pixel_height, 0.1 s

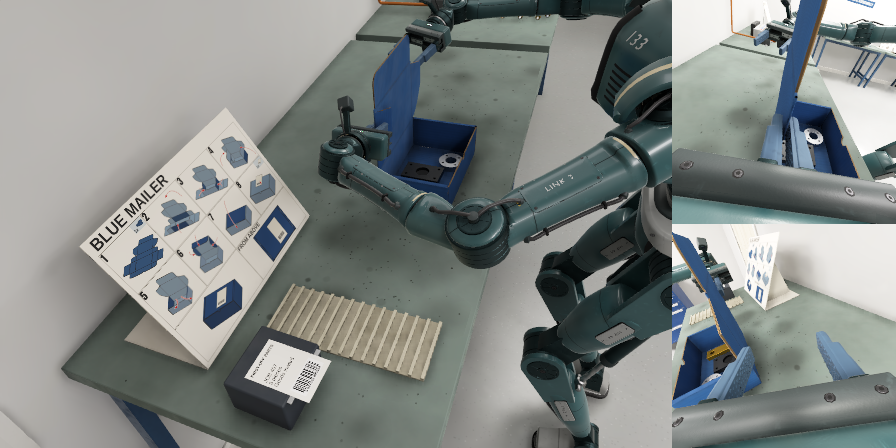R 112 593 1266, -70 28 -65, -68 0 73, 76. L 28 593 947, 42 26 87, 90 0 -44, 6. Base. Camera 773, -7 67 74, 99 11 0

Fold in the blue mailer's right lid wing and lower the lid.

R402060180499499501500 L379127181500499500494
